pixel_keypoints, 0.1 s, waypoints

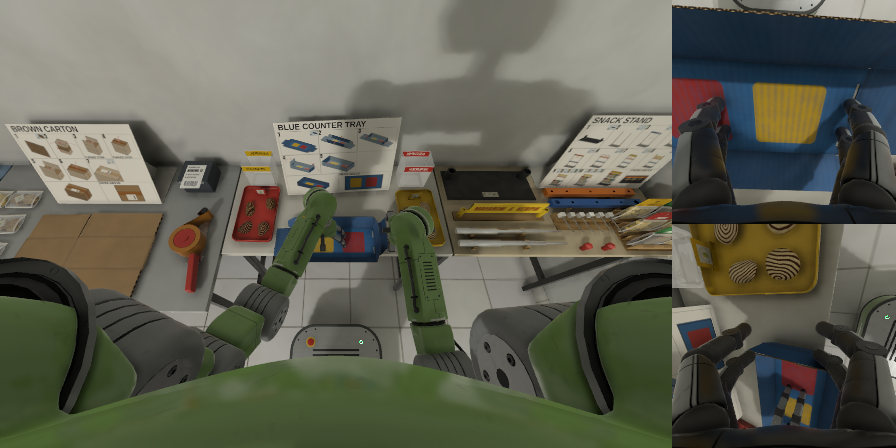R 197 27 807, 8 9 99, 3 100 -9, 71, tips 18 -44 147, 18 43 146, -18 43 147, -18 -44 147. L -45 62 886, 0 47 88, -100 2 -1, 126, tips 20 74 147, 18 -74 147, -18 -74 147, -18 74 147. Base. Head 0 62. Camera 824, 0 -47 -88

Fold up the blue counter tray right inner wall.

R551496507543480508543525506i500500500m500499500r500500501 L485495517469518515505518514t498498501i500504502m500501500r500496501 B500500500 E503499
